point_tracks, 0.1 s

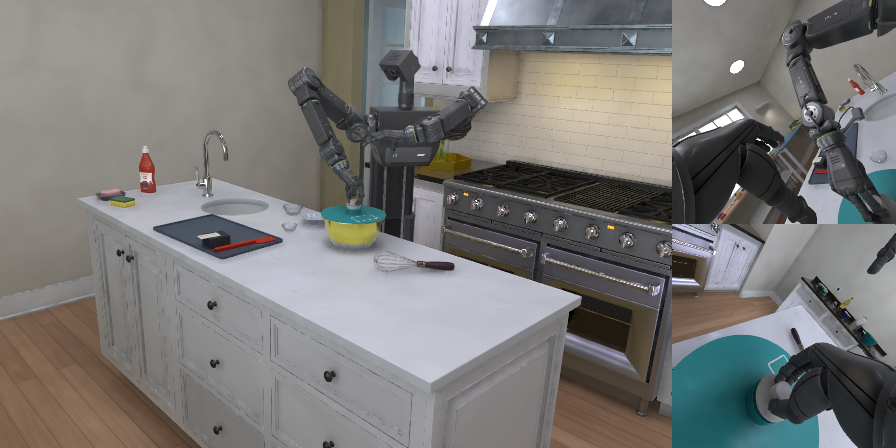R 66 -85 2153, -2 96 29, 82 18 -55, 18, tips 12 24 104, 19 53 105, 5 55 105, -9 36 47, -18 35 43. L 143 -248 2044, -60 74 30, 79 60 9, 81, tips 13 11 103, 18 -89 104, 3 -90 105, -10 -89 102, -24 -88 86. Base. Camera 711, 2 -96 -29
0: (354.1, 167.2, 2.118)
1: (348.8, 198.8, 2.163)
2: (357.6, 200.5, 2.142)
3: (0.012, 0.024, 0.104)
4: (0.019, 0.053, 0.105)
5: (0.005, 0.055, 0.105)
6: (-0.009, 0.036, 0.047)
7: (-0.018, 0.035, 0.043)
10: (398.1, 123.5, 2.007)
11: (387.8, 160.0, 2.048)
12: (364.8, 142.2, 2.039)
13: (0.013, 0.011, 0.103)
14: (0.018, -0.089, 0.104)
15: (0.003, -0.090, 0.105)
16: (-0.010, -0.089, 0.102)
17: (-0.024, -0.088, 0.086)
base: (0.000, 0.000, 0.000)

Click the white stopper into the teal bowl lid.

0: (354.0, 167.9, 2.119)
1: (350.4, 199.8, 2.160)
2: (355.7, 200.8, 2.148)
3: (0.012, 0.034, 0.101)
4: (0.019, 0.048, 0.104)
5: (0.005, 0.048, 0.103)
6: (-0.009, 0.036, 0.046)
10: (398.2, 123.4, 2.008)
11: (387.8, 160.0, 2.048)
12: (364.8, 142.1, 2.039)
14: (0.018, -0.089, 0.105)
15: (0.004, -0.089, 0.105)
16: (-0.010, -0.090, 0.102)
17: (-0.023, -0.087, 0.086)
